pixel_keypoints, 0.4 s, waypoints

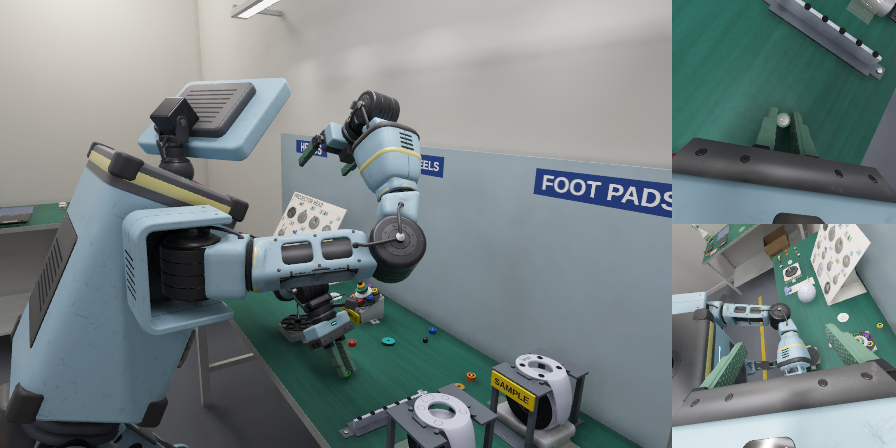R -27 -140 1033, -53 44 72, 83 12 54, 110. L 24 331 980, 41 90 -13, -64 18 -75, 19. Base. Camera 578, 1 -97 -24

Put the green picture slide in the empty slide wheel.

L481610511499686516506677511
